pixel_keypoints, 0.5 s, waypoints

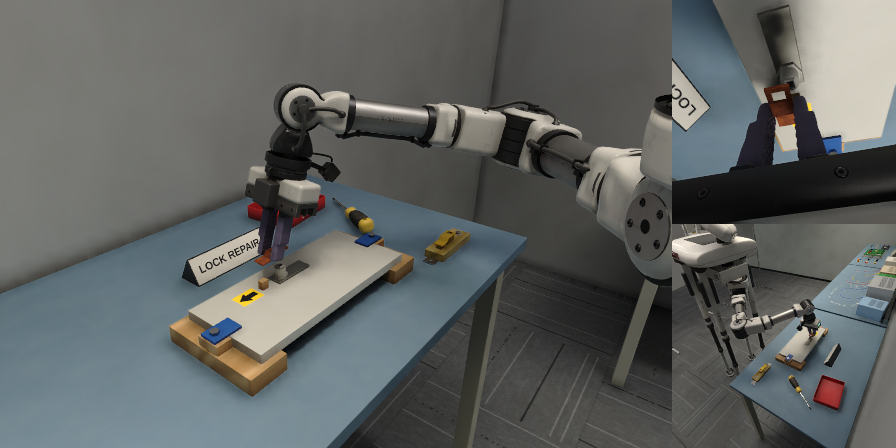R -102 41 753, -21 94 26, 76 33 -56, 18. Base. Camera 459, 1 -90 -43

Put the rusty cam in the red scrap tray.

R456379633440451676445468681 B500500500
